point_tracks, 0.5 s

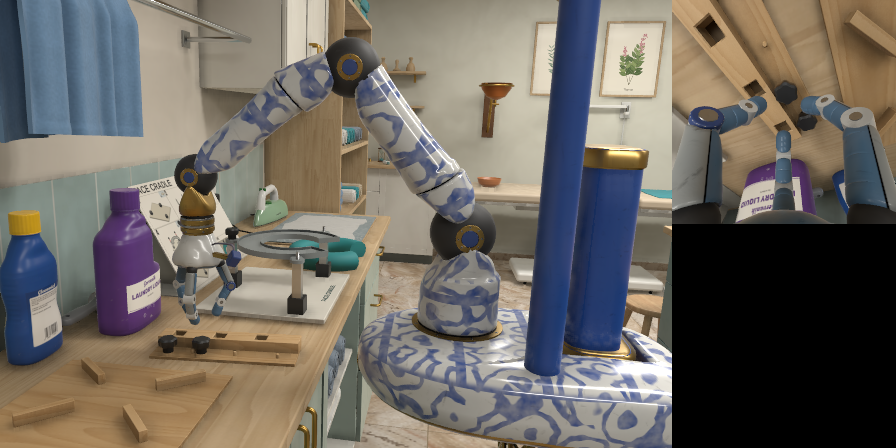R -251 160 1020, -2 98 20, -90 7 -42, 41, tips 0 -29 147, 25 14 147, -25 14 147. Base. Camera 452, 2 -98 -20
0: (197.3, 246.7, 0.996)
1: (215.6, 307.6, 1.033)
2: (182.2, 312.0, 1.007)
3: (0.000, -0.029, 0.147)
4: (0.025, 0.014, 0.147)
5: (-0.025, 0.014, 0.147)
base: (0.000, 0.000, 0.000)

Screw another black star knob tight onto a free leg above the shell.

0: (197.5, 249.0, 0.992)
1: (215.3, 309.8, 1.030)
2: (182.4, 314.7, 1.002)
